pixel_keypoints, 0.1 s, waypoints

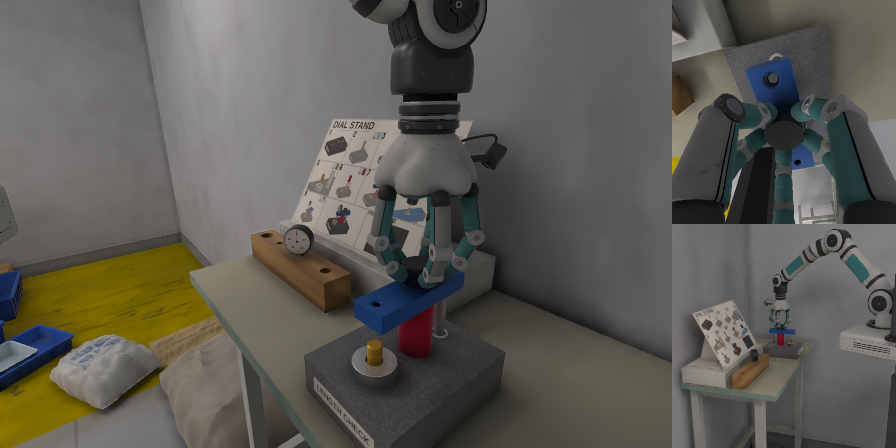R 96 47 395, 2 95 32, -50 29 -81, 34, tips 0 -25 146, 24 -8 146, 15 21 146, -15 20 146, -24 -8 146. Camera 342, -2 -95 -32

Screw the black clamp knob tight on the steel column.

R588404500593553473570567530t500503498i496502498m498496498r503496498l504502498
